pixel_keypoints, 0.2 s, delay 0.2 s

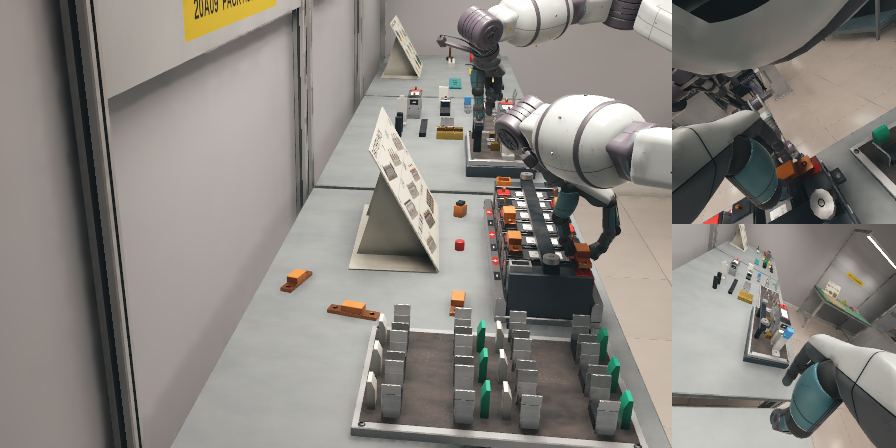R 386 -293 2011, 0 94 35, 54 -29 79, 25, tips 21 26 153, 22 89 154, 8 54 93. L 454 43 1425, 2 94 33, -99 -3 15, 20, tips 21 -36 152, 33 -76 154, 9 -76 154. Base. Camera 660, 0 -94 -35

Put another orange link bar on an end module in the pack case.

R650261500644331502649328498t500500500i499500500m500501500 L750447502737540501752540503t501486496i499506498m500506497 B500500500
